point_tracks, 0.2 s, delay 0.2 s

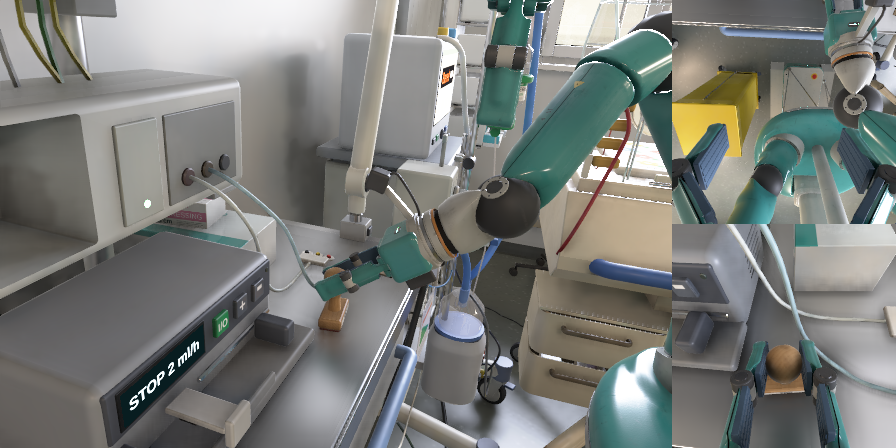R -4 74 629, -83 40 38, 24 -36 90, 28. L 135 -90 401, -5 92 38, 35 -34 87, 96. Camera 364, 5 -92 -38
0: (414.3, 244.3, 0.583)
1: (327.0, 288.7, 0.607)
2: (336.1, 271.6, 0.650)
10: (526.6, -49.9, 0.355)
11: (500.9, 105.9, 0.451)
12: (492.4, 126.0, 0.350)

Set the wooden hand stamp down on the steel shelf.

0: (414.5, 243.7, 0.583)
1: (324.3, 293.7, 0.594)
2: (338.7, 266.6, 0.663)
